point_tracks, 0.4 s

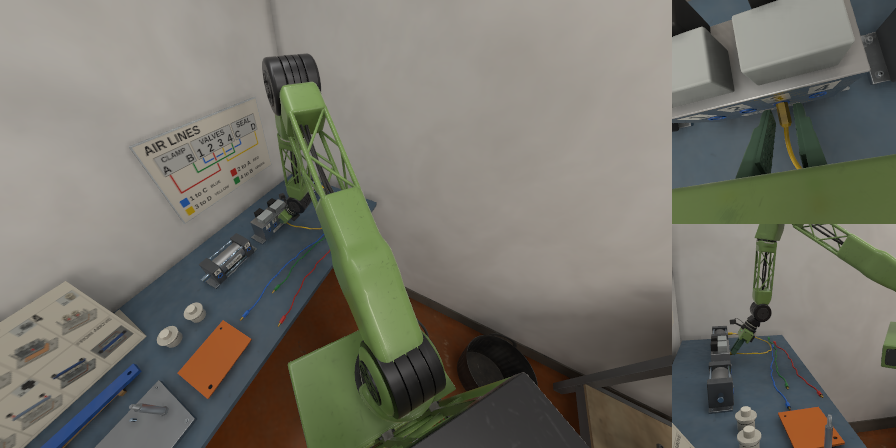R -270 -20 1146, -49 34 80, 51 -63 58, 24. Base. Head -23 47. Camera 877, 0 -69 -73
0: (289.9, 210.0, 1.050)
1: (279.3, 221.8, 1.133)
2: (285.0, 216.5, 1.159)
base: (0.000, 0.000, 0.000)
head: (-0.403, 0.815)

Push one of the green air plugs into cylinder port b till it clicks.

0: (292.2, 207.7, 1.003)
1: (280.1, 222.3, 1.077)
2: (284.7, 216.2, 1.105)
